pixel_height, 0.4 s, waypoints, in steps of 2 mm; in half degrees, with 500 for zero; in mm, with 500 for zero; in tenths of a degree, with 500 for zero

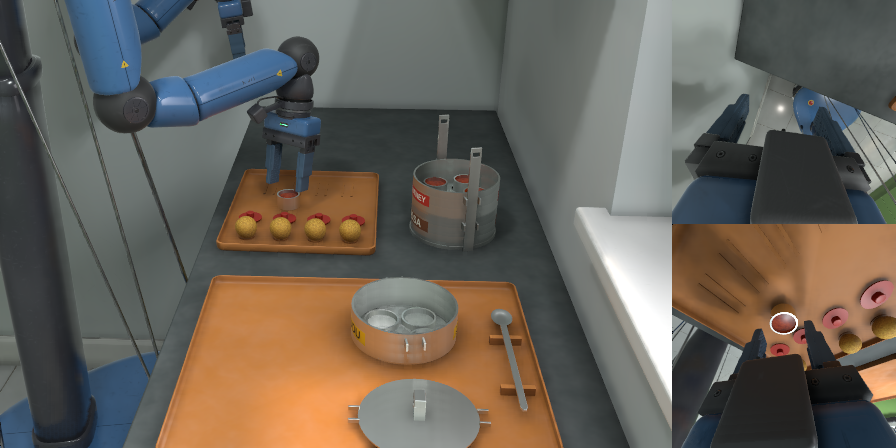R -87 617 1389, -10 99 -14, 83 0 -55, 56. L -214 492 1819, 13 99 11, 14 9 -99, 94. Base. Camera 1494, 0 45 89, 100 0 0

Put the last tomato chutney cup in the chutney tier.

R287194424500500500500 L238050501 B500500500
